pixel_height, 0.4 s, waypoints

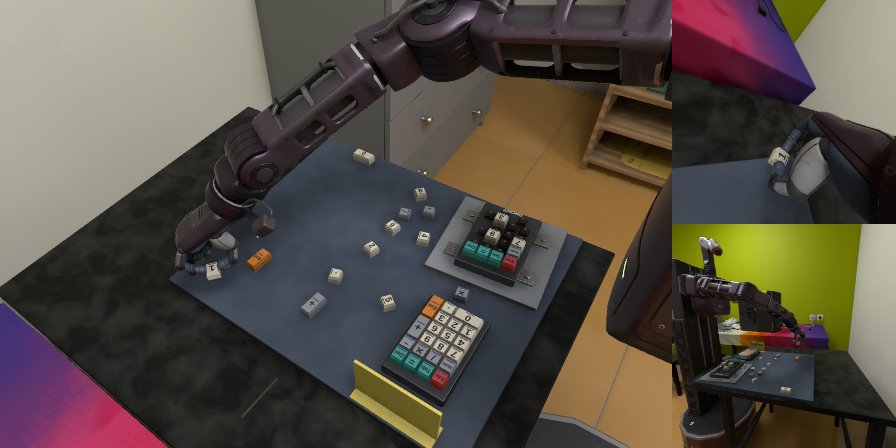R -215 575 464, 0 100 0, -97 0 -23, 7, tips 15 24 91, 15 51 92, 6 37 58, -9 34 52, -18 33 47. Base. Camera 665, -5 72 69, 100 6 0

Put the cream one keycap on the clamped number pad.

R204251131500500500493t499503498i500497499m500500500r500500500l500501499
